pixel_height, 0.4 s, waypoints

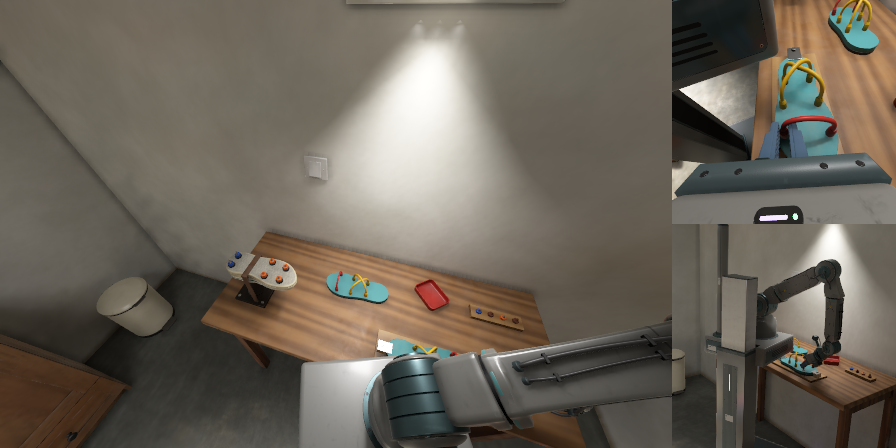R 348 761 151, -73 65 21, 29 1 96, 13. Base. Camera 826, 0 70 72, 100 0 0

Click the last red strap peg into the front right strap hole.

R455379053500500500487 B500500500
